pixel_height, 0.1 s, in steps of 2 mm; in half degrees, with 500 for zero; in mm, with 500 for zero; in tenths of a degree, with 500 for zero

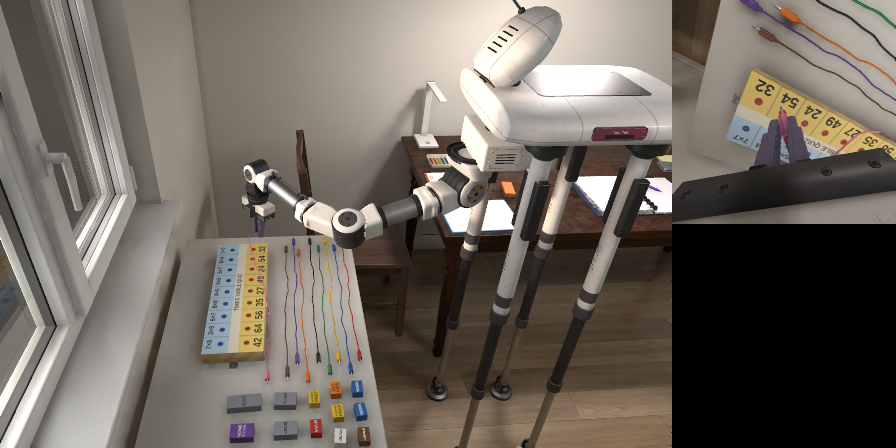R -231 1003 1414, -3 100 -2, 72 1 -69, 10. Base. Camera 1907, 1 56 83, 100 -2 0

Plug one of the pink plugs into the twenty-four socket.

R256233453485523518490
